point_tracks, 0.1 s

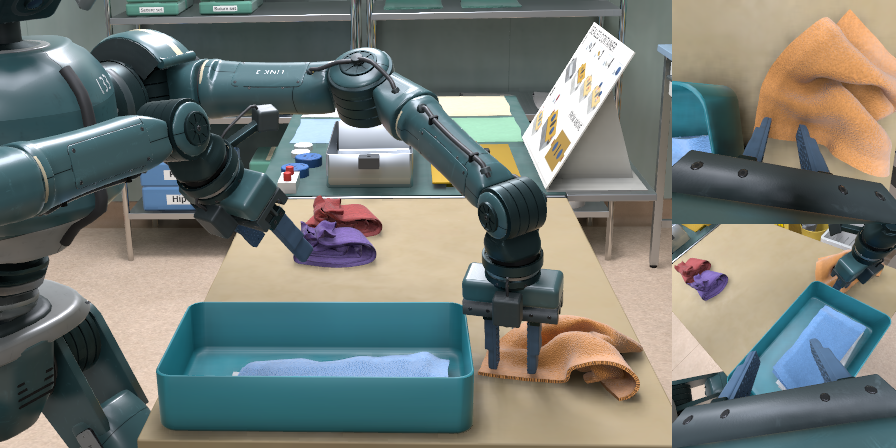R -68 21 1180, 47 55 69, 73 20 -65, 70. L 216 165 1248, 9 87 48, 94 8 -32, 36. Base. Camera 576, -3 -95 -32
0: (218.9, 180.3, 1.097)
1: (249.6, 232.9, 1.209)
2: (303.7, 249.2, 1.151)
10: (511.7, 274.5, 1.191)
11: (535.3, 361.1, 1.239)
12: (489.6, 355.5, 1.257)
base: (0.000, 0.000, 0.000)

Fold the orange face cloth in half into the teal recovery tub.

0: (218.8, 180.3, 1.097)
1: (249.6, 232.8, 1.210)
2: (303.8, 249.2, 1.151)
10: (511.4, 279.3, 1.193)
11: (535.1, 365.6, 1.241)
12: (489.5, 360.0, 1.259)
